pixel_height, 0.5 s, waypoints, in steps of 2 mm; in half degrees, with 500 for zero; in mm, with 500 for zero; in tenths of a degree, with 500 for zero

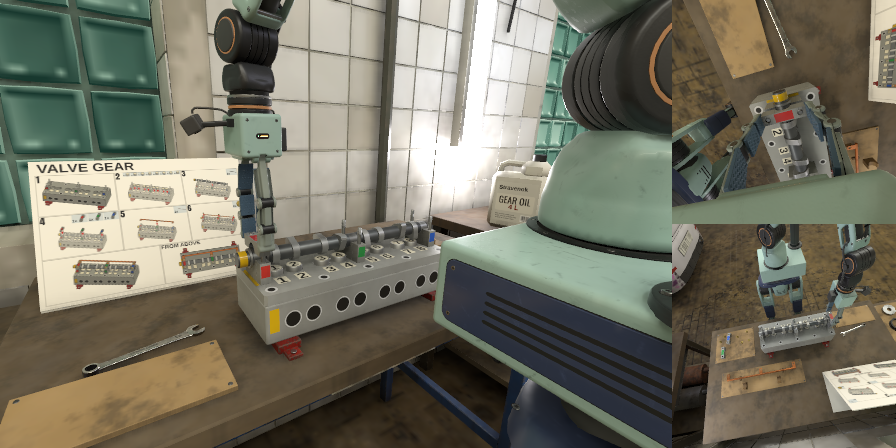R -126 162 527, 1 100 1, -53 0 85, 71. Base. Camera 1159, 1 27 96, 100 -2 0

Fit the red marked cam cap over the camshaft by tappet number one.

R256239492500500500490
